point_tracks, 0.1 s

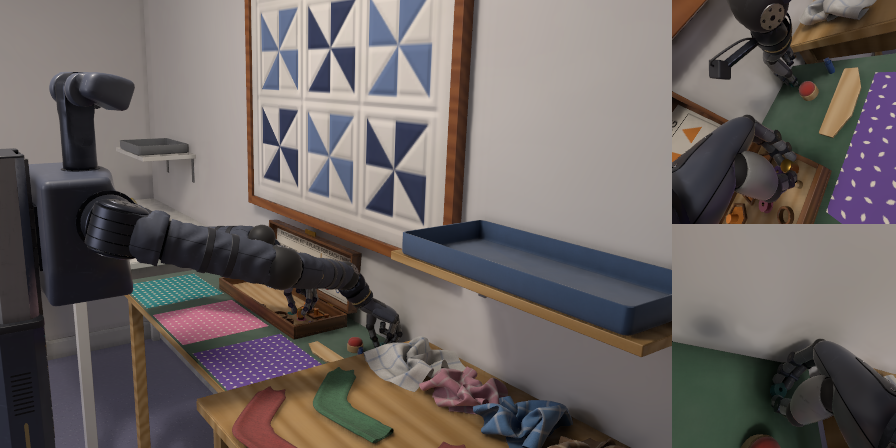R 122 314 1691, 0 97 23, 99 -3 13, 12, tips 14 34 124, 24 60 125, 6 61 125, -10 43 56, -22 42 51. L -99 234 1759, -1 97 23, -100 -3 7, 10, tips 15 -34 124, 24 -58 126, 7 -60 125, -10 -42 56, -22 -42 51. Base. Camera 705, 1 -97 -23
0: (382.2, 298.8, 1.664)
1: (375.2, 342.1, 1.689)
2: (387.2, 341.5, 1.693)
3: (0.014, 0.034, 0.124)
4: (0.024, 0.060, 0.125)
5: (0.006, 0.061, 0.125)
6: (-0.010, 0.043, 0.056)
7: (-0.022, 0.042, 0.051)
10: (298.6, 266.3, 1.731)
11: (293.4, 308.0, 1.760)
12: (304.3, 308.4, 1.758)
13: (0.015, -0.034, 0.124)
14: (0.024, -0.058, 0.126)
15: (0.007, -0.060, 0.125)
16: (-0.010, -0.042, 0.056)
17: (-0.022, -0.042, 0.051)
base: (0.000, 0.000, 0.000)

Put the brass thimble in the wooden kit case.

0: (382.1, 298.8, 1.664)
1: (377.5, 342.0, 1.690)
2: (385.0, 341.6, 1.693)
3: (0.017, 0.044, 0.121)
4: (0.023, 0.055, 0.123)
5: (0.006, 0.057, 0.124)
7: (-0.021, 0.041, 0.051)
10: (297.2, 267.1, 1.752)
11: (293.6, 308.3, 1.780)
12: (300.7, 308.8, 1.777)
13: (0.016, -0.044, 0.121)
14: (0.023, -0.052, 0.124)
15: (0.006, -0.056, 0.124)
16: (-0.011, -0.042, 0.056)
